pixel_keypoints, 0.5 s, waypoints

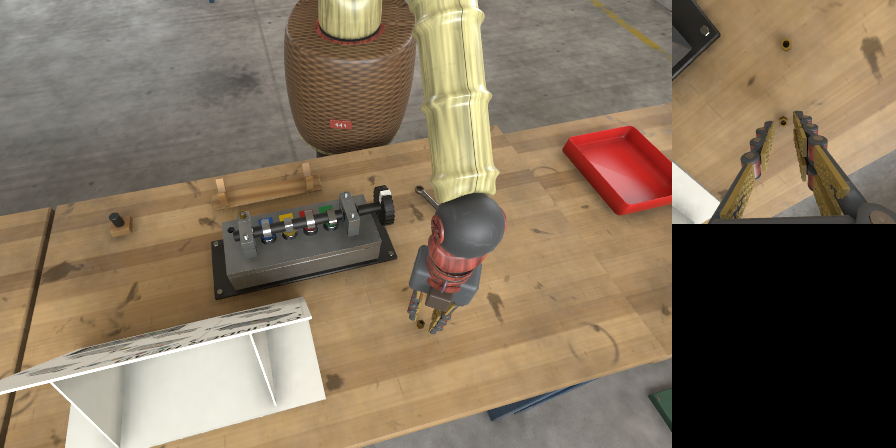R 161 164 688, 0 59 81, 94 27 -20, 26. Base. Camera 705, -1 -58 -82

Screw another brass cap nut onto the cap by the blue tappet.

R598600535572636531596649529 B500500500
